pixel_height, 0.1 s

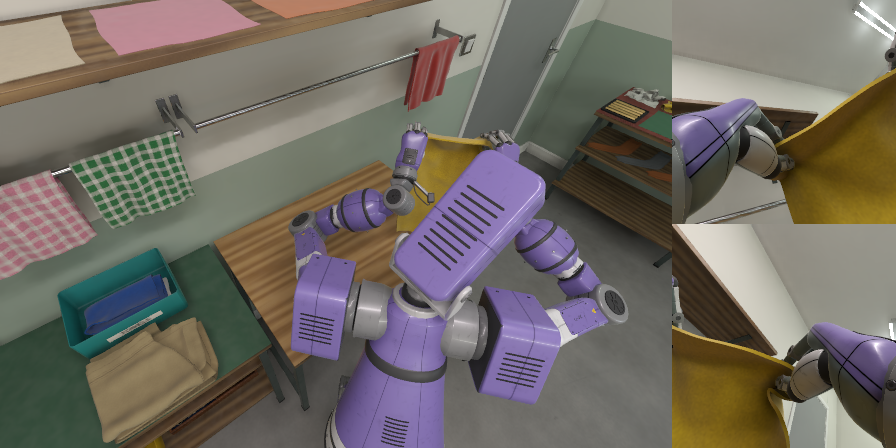R 422 523 770, -17 8 98, 2 -100 8, 0, tips 16 48 121, 22 57 126, 3 53 124, -12 50 122. L 250 522 807, 28 8 96, -2 100 -8, 0, tips 16 -41 124, 22 -50 126, 4 -49 126, -13 -47 122. Base. Camera 1052, 2 75 66, 100 -2 0

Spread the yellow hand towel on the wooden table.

R484139530t504526485i498476489m501491496 L420130531500500500500t505463479i496525487m501512492r500500500 B500506495
